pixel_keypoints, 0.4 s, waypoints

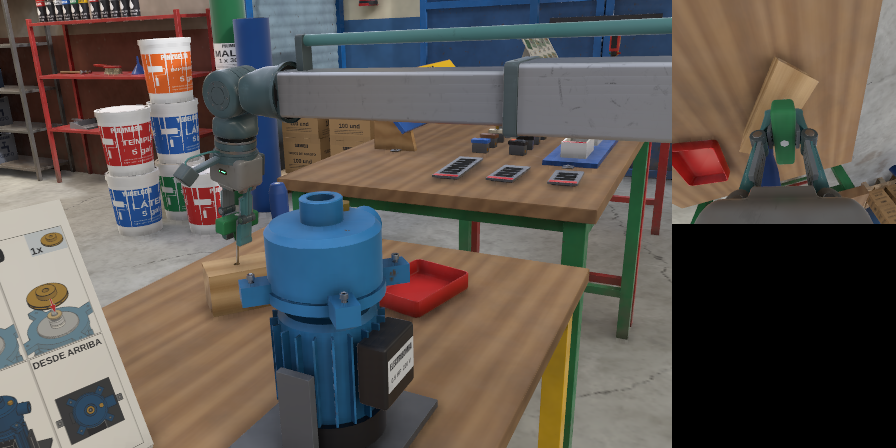R -160 13 1021, -5 91 42, -76 -31 58, 21. Base. Camera 451, -5 -95 -31

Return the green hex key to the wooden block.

R400425508406533511392522508 B500500500
